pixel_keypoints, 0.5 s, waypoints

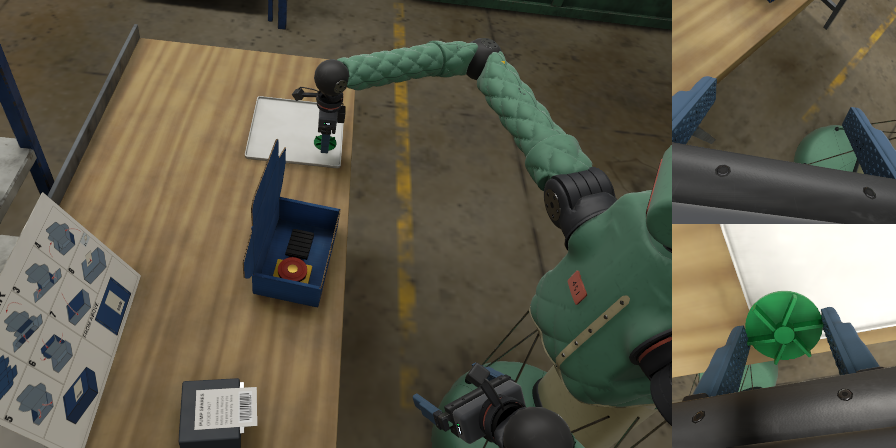R -30 -232 1614, -9 64 77, 3 -77 64, 63. L 189 269 969, -38 -10 92, 88 -35 33, 110. Base. Camera 2019, 10 -64 -76

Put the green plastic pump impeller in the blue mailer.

R486374397481443403484412403 L658785499643716499580767499
